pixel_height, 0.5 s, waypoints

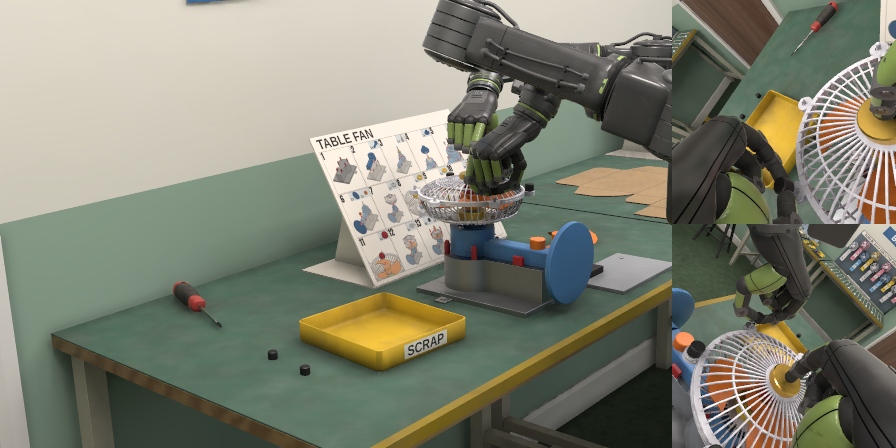R 239 341 1688, -8 98 -16, -41 -18 -89, 55, tips 15 -1 124, 15 94 126, 7 44 74, -10 40 66, -21 40 59. L 243 367 1542, 0 100 1, 97 0 26, 2, tips 18 -34 106, 18 -57 108, 6 -45 63, -10 -43 56, -22 -41 51. Base. Camera 557, -1 25 97, 100 5 0

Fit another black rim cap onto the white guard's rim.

R479171203504500497485t500500500i502479501m500500499r500501499l500500500 L494202181500500500498t500490496i503514491m500501500r500500500l501501501 B500500500
